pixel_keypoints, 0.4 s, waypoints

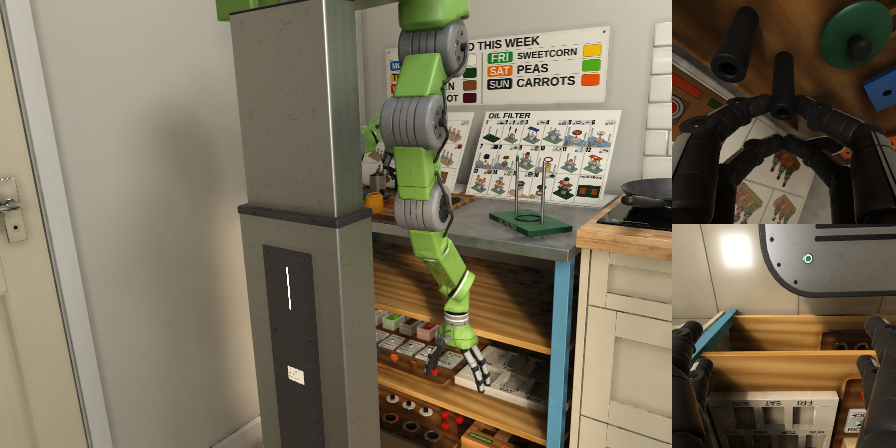R 305 385 1364, 6 97 25, -77 -12 62, 126, tips 18 -74 147, 18 74 147, -18 74 147, -18 -74 147. L 204 -175 1833, -2 78 63, -98 10 -16, 14, tips 18 14 147, 18 -16 147, -18 -6 144, -18 6 144. Base. Camera 1247, -6 -97 -25

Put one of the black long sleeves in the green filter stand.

R619660500646737500593712500i500500500 L562346488556394489561393488t500488494i500519493m500508496r500492496 B500500500
